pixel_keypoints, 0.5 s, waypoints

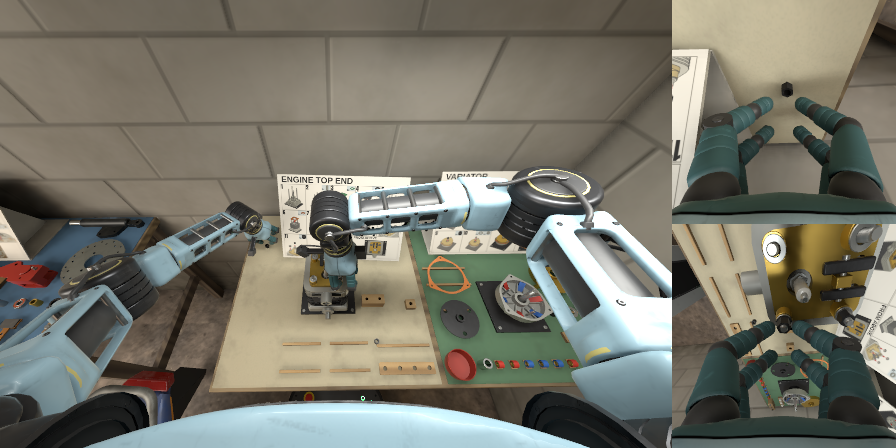R 26 126 543, 16 62 76, 10 -78 62, 17, tips 19 -16 131, 19 16 131, -19 16 131, -19 -15 131. L -256 49 829, 2 32 95, -100 -5 3, 22, tips 19 19 131, 19 -19 131, -19 -19 131, -19 19 131. Base. Head 0 52. Camera 1527, 0 -62 -79

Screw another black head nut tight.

R502536502509583507511572488t500512496i500482494m500482493r500517494 L419504500424518500438519500i500500500m500500500r500500500 B500500500
